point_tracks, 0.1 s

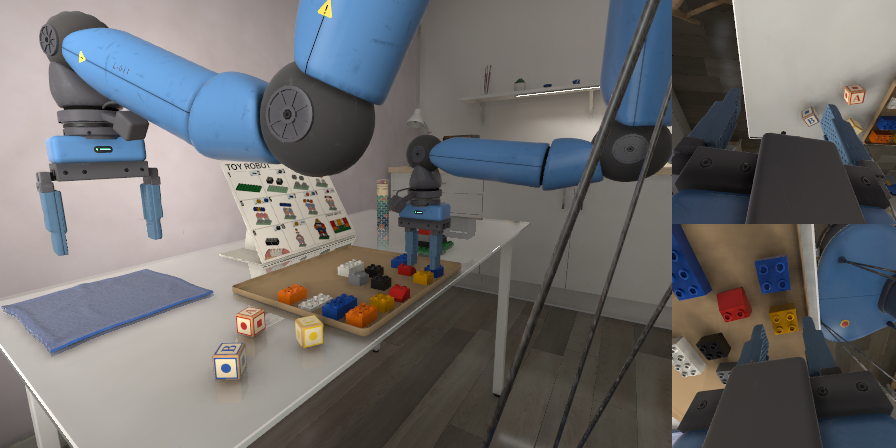R 185 78 773, 3 98 19, 77 10 -63, 41. L -287 16 464, 3 98 18, 71 -15 69, 94. Base. Camera 276, -3 -98 -19
0: (423.4, 203.8, 0.750)
1: (409.3, 257.6, 0.792)
2: (436.0, 262.3, 0.753)
10: (95.7, 138.5, 0.442)
11: (156.6, 228.1, 0.503)
12: (54.2, 243.6, 0.425)
base: (0.000, 0.000, 0.000)

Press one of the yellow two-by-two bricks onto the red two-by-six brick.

0: (423.6, 203.7, 0.750)
1: (409.4, 257.5, 0.792)
2: (436.1, 262.2, 0.753)
